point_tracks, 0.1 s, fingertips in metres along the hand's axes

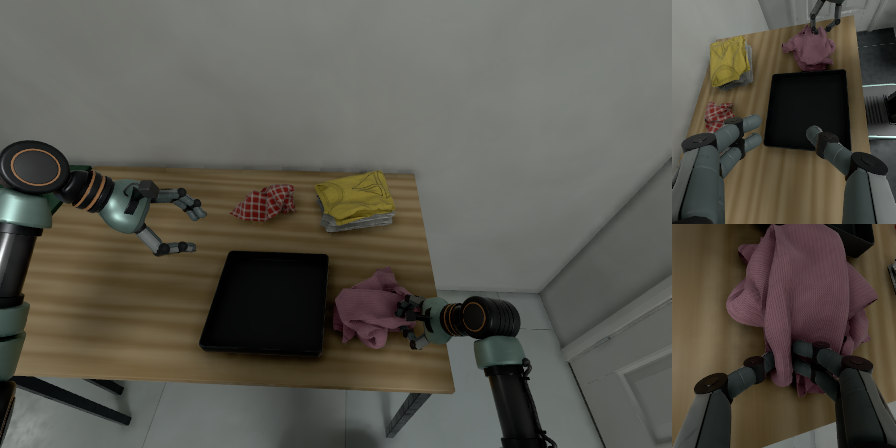R 157 225 734, -42 28 86, 4 -94 33, 15, tips 0 -15 141, 12 17 144, -12 17 144. L -271 10 598, 57 36 74, 0 90 -44, 49, tips 0 34 146, 12 -33 147, -12 -33 147. Base. Head 0 49. Camera 1529, 0 -66 -75
0: (439.8, 319.3, 0.631)
1: (403.3, 328.4, 0.728)
2: (402.8, 312.7, 0.740)
3 thumb: (0.000, -0.015, 0.141)
4 index: (0.012, 0.017, 0.144)
5 middle: (-0.012, 0.017, 0.144)
10: (122.0, 202.6, 0.509)
11: (186.5, 245.7, 0.582)
12: (193.8, 212.2, 0.613)
13 thumb: (0.000, 0.034, 0.146)
14 index: (0.012, -0.033, 0.147)
15 middle: (-0.012, -0.033, 0.147)
base: (0.000, 0.000, 0.000)
head: (-0.001, 0.851)

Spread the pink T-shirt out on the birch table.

0: (439.6, 319.4, 0.631)
1: (403.2, 329.0, 0.728)
2: (402.6, 312.5, 0.740)
3 thumb: (0.000, -0.017, 0.144)
4 index: (0.012, 0.018, 0.145)
5 middle: (-0.012, 0.018, 0.145)
10: (122.0, 202.6, 0.509)
11: (186.4, 245.8, 0.582)
12: (193.8, 212.2, 0.613)
13 thumb: (0.000, 0.033, 0.146)
15 middle: (-0.012, -0.032, 0.147)
